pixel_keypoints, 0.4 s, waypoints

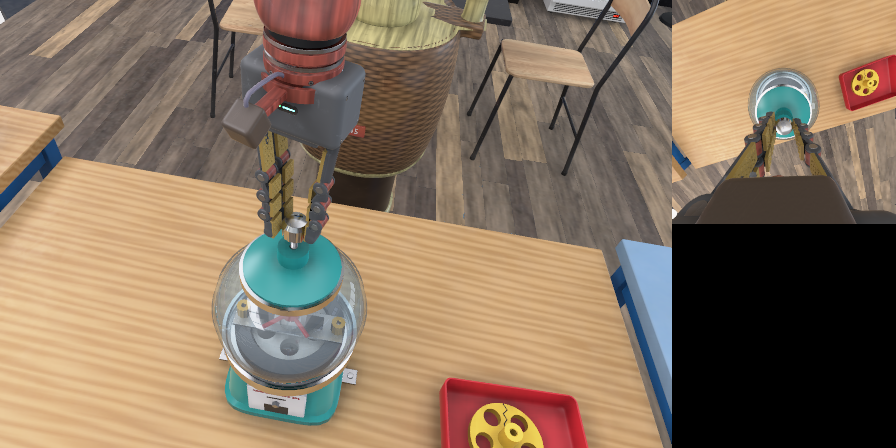R -42 -6 505, -10 68 72, 90 37 -23, 28. Base. Camera 1422, 9 -68 -73

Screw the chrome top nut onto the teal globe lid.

R463352505443482502474501506 B500500500
